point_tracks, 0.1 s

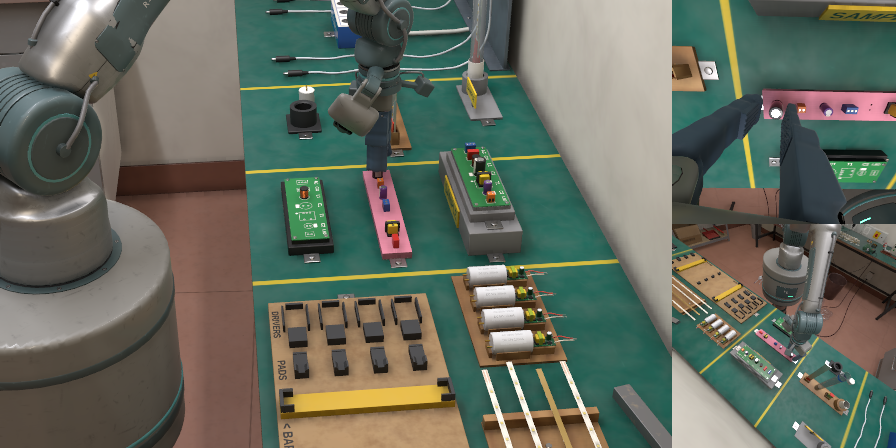R 66 -100 1806, 0 85 53, -17 53 -83, 28. Camera 1734, 0 -84 -54
0: (377.6, 93.8, 1.742)
1: (378.3, 154.2, 1.826)
2: (374.1, 168.5, 1.786)

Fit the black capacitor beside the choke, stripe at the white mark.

0: (377.8, 99.3, 1.747)
1: (378.5, 159.3, 1.831)
2: (374.4, 173.7, 1.791)
